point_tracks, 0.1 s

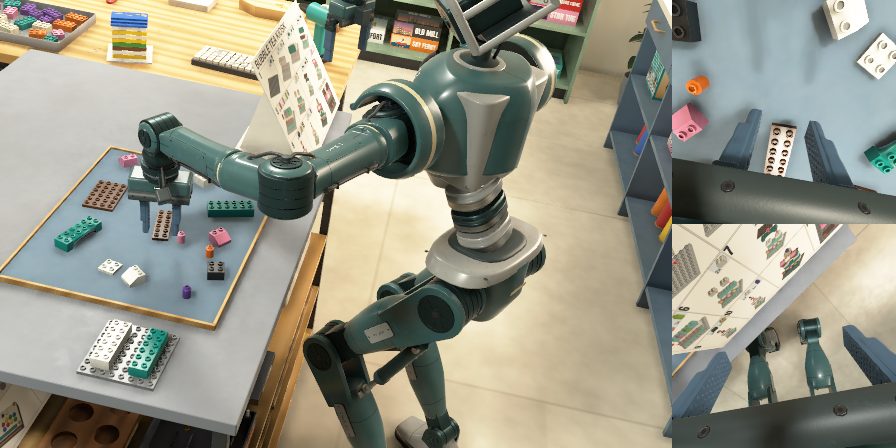R 22 -403 1876, -13 81 57, 66 -35 66, 110. L -333 5 1538, -13 79 60, -99 -10 -8, 44. Base. Camera 979, 13 -81 -57
0: (352.1, -1.0, 1.808)
1: (325.9, 55.3, 1.833)
2: (362.7, 43.5, 1.919)
10: (159.7, 173.6, 1.466)
11: (142.9, 223.9, 1.536)
12: (176.9, 227.4, 1.541)
base: (0.000, 0.000, 0.000)

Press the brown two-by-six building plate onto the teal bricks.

0: (352.0, -1.0, 1.809)
1: (325.8, 55.3, 1.834)
2: (362.6, 43.6, 1.919)
10: (160.7, 160.9, 1.510)
11: (143.8, 211.9, 1.575)
12: (177.1, 214.7, 1.582)
